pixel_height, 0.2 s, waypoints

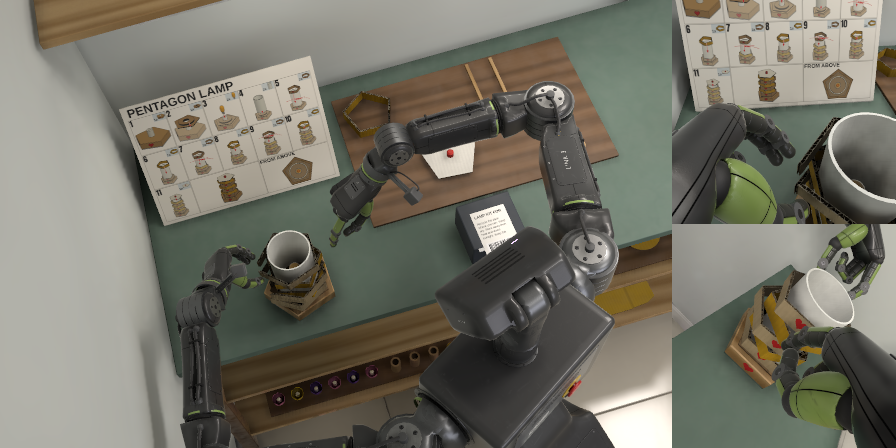R -108 1582 820, 0 100 1, -88 0 -48, 0, tips 33 78 95, 29 109 121, 6 40 65, -10 38 59, -22 38 54. L -319 1581 726, 52 81 26, 46 -1 -89, 39, tips 15 -20 124, 24 -73 125, 7 -74 125, -10 -40 66, -21 -39 60. Base. Camera 1740, -8 88 46, 100 9 0

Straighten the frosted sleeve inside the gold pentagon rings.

R356223158t500500500i500501499m500500500r500500500l500500500 L252268159500500500501t500500500i500500500m500500500r500500500l500500500 B500500500
